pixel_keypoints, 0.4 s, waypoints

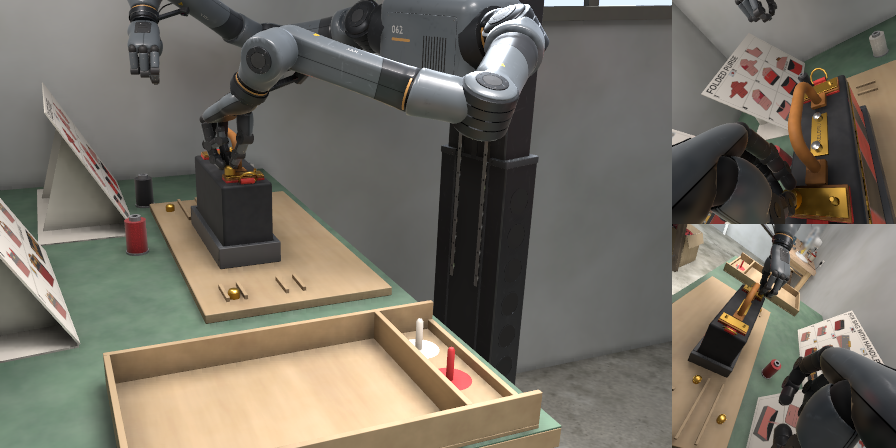R -402 -308 1623, -1 95 32, 12 32 -94, 9, tips 17 29 107, 25 64 109, 6 44 75, -13 40 67. L -185 -111 1311, -2 95 31, 81 19 -55, 2, tips 17 -42 120, 25 -59 123, 6 -61 124, -14 -43 57. Base. Camera 519, 1 -95 -32

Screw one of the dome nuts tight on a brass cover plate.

R313207500317289501316292498t500500501i500500500m500500500r500500500 L392309502406412500384408503t499518504i501492502m500495501r500503510 B500500499
